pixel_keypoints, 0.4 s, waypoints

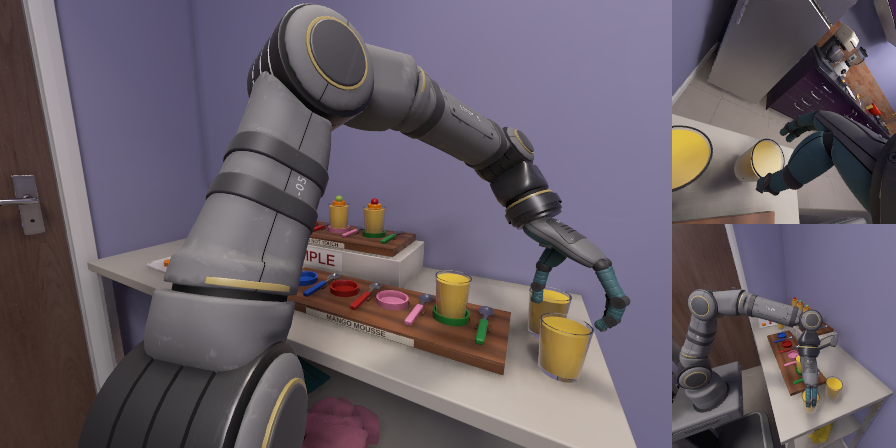R 298 106 399, 0 98 22, 48 19 -85, 63, tips 12 2 105, 20 78 105, 6 77 105. Base. Camera 283, 0 -98 -21

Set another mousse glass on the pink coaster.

R741525517691636519765684513t500499500i500501500m500501500 B500500500
